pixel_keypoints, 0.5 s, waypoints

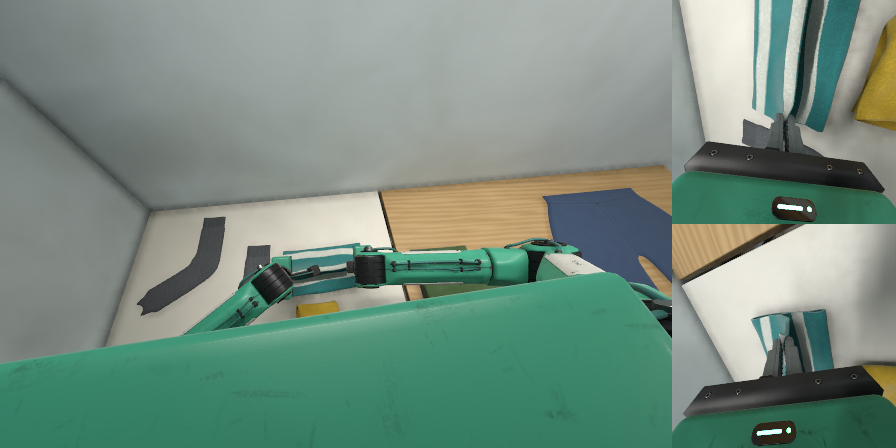R 72 125 777, -3 11 99, 6 99 -11, 6. L -146 153 763, -2 10 99, 6 99 -10, 4. Base. Camera 1610, 0 -53 -85

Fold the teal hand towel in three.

R528589526521569522522585524 L447606525454601523454582522 B500500500
